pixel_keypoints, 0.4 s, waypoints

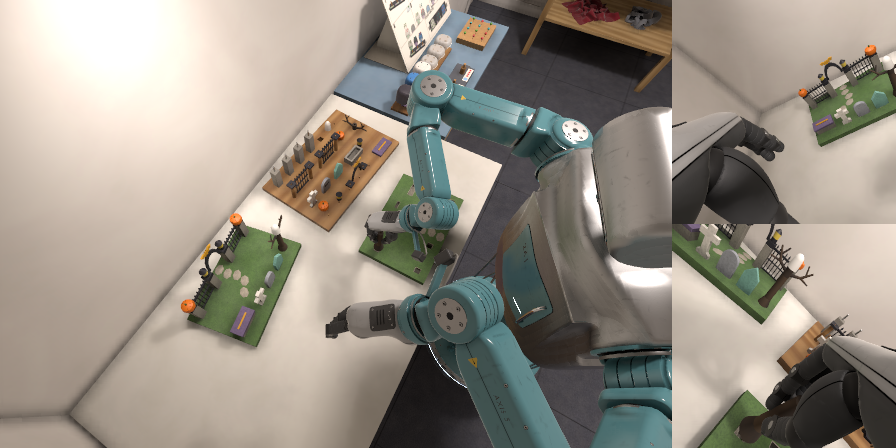R 115 39 926, 2 45 89, -90 -38 21, 7, tips 15 34 124, 22 55 126, 4 57 126. L 55 177 602, 2 45 89, 100 -1 -2, 96, tips 15 12 123, 21 -106 124, 4 -106 125. Base. Camera 941, -2 -45 -89

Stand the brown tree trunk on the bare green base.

R546492507545524508538519506t502511497i499493497m500495497 B500500500
